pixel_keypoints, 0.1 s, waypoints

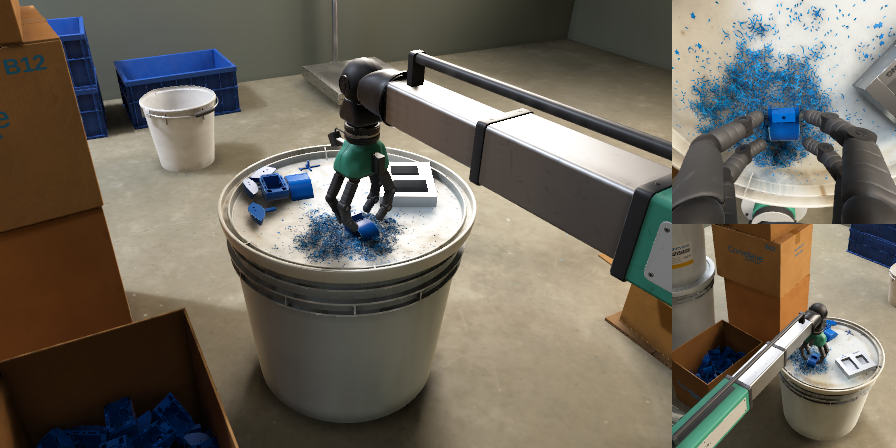R 45 -16 1019, 1 85 53, 80 -32 51, 44, tips 18 -30 147, 18 30 146, -18 30 146, -18 -30 146. Camera 966, -1 -85 -53

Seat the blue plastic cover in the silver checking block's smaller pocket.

R525395500509494499538477501t500500500i500500500m500500500r500500500
